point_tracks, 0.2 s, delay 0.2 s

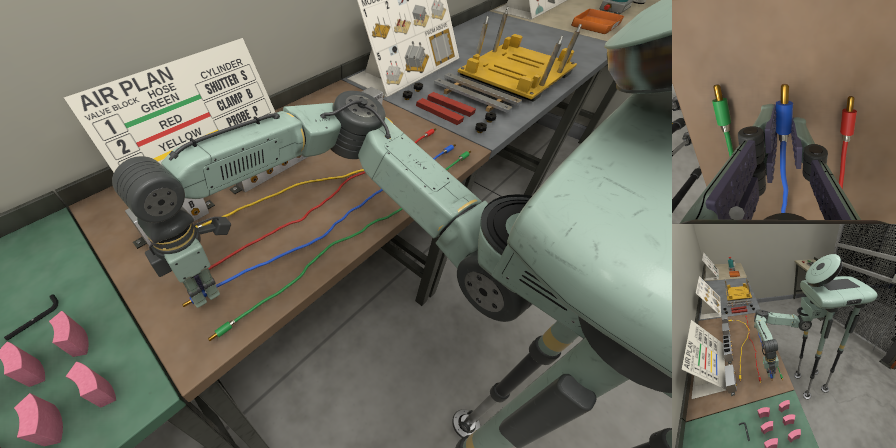R -244 121 650, 1 68 73, -63 -57 53, 13. Base. Camera 608, -2 -67 -74
0: (179.7, 247.9, 0.562)
1: (205.3, 295.2, 0.641)
2: (197.6, 283.1, 0.659)
base: (0.000, 0.000, 0.000)

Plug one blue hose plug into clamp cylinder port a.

0: (179.9, 224.7, 0.553)
1: (192.0, 277.0, 0.629)
2: (189.6, 268.5, 0.641)
